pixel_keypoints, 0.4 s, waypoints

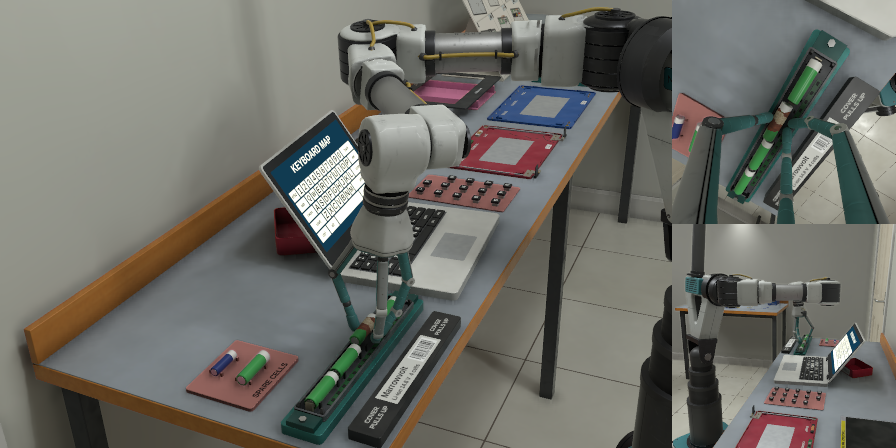R 52 153 1186, -6 87 49, 89 27 -37, 20, tips 0 -25 199, 7 10 200, -7 10 200. Base. Camera 697, -5 -90 -44

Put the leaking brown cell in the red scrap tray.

R542552499525652498546663500t500498502i500489499m500490499 B500500500
